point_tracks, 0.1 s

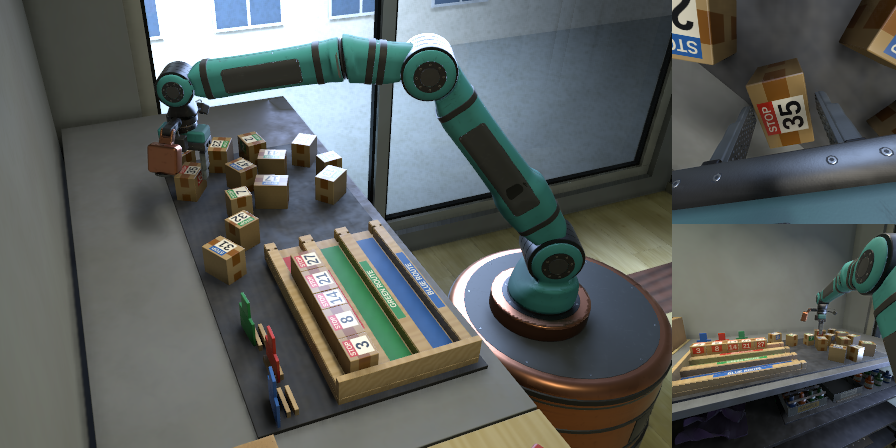R -351 -124 1578, 0 83 56, 99 9 -13, 66. Camera 852, 0 -83 -56
0: (182.4, 126.0, 1.510)
1: (171.7, 170.0, 1.583)
2: (206.1, 173.0, 1.572)

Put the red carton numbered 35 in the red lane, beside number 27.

0: (182.9, 128.3, 1.514)
1: (172.1, 172.1, 1.587)
2: (206.5, 175.1, 1.575)
